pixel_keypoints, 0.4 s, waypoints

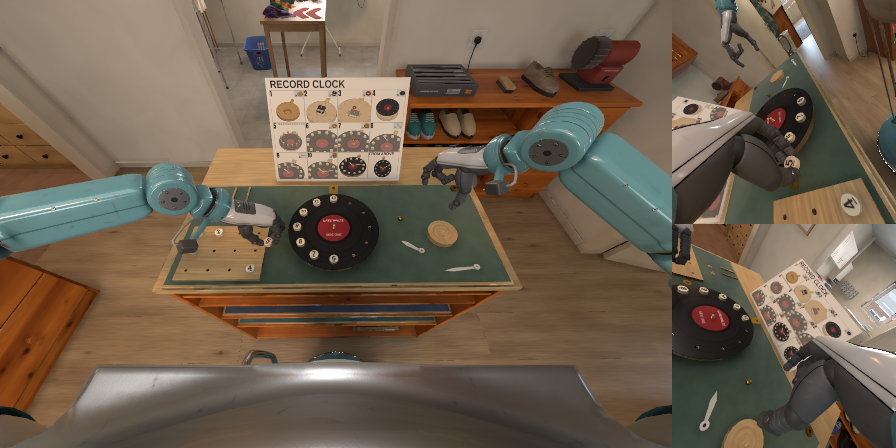R 233 -72 508, 0 57 82, -51 -71 49, 47, tips 15 5 124, 15 89 124, 6 43 74. L -166 38 539, 0 57 82, -94 27 -19, 15, tips 15 -31 125, 24 -61 126, 7 -61 126. Base. Head 0 55. Camera 551, 0 -57 -82

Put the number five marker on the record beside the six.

R626384500611465504592439497t500500500i500500500m500500500 L493482485490532488498526488t501494498i499504499m500502500 B500500500 E499500
